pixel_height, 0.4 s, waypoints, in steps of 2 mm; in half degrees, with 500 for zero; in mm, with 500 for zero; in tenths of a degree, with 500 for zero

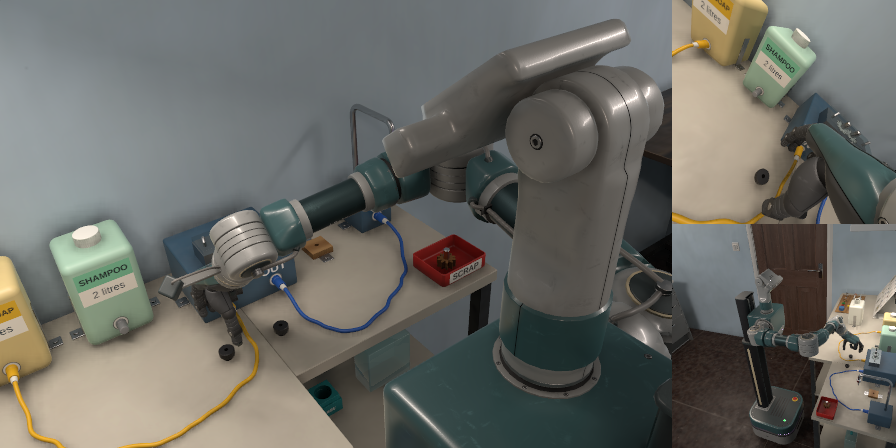R -227 619 701, 0 100 1, -62 -1 78, 79, tips 15 0 124, 24 93 125, 6 94 125, -10 40 66, -21 39 60. Base. Camera 1491, -4 54 84, 100 7 0

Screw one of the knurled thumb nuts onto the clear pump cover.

R222333426500498500501t500500500i500500500m500500500l500500500 B500500500
